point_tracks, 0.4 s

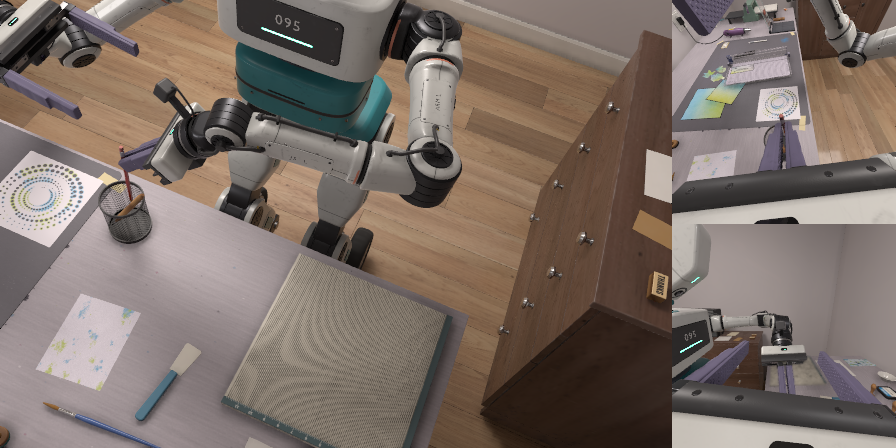R -352 -221 895, 88 47 -10, -47 78 -41, 128. L -352 -108 1020, -77 14 62, 30 -79 54, 6. Camera 1032, 11 -53 -84
0: (35.2, 41.1, 0.907)
1: (130.9, 44.0, 0.925)
2: (68.6, 110.7, 0.864)
10: (171.2, 144.8, 0.945)
11: (133.0, 154.8, 1.027)
12: (125.8, 165.8, 1.013)

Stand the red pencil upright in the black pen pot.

0: (34.8, 40.7, 0.906)
1: (130.7, 43.7, 0.924)
2: (68.2, 110.3, 0.863)
10: (172.4, 161.0, 0.981)
11: (134.7, 170.5, 1.061)
12: (129.3, 179.0, 1.051)
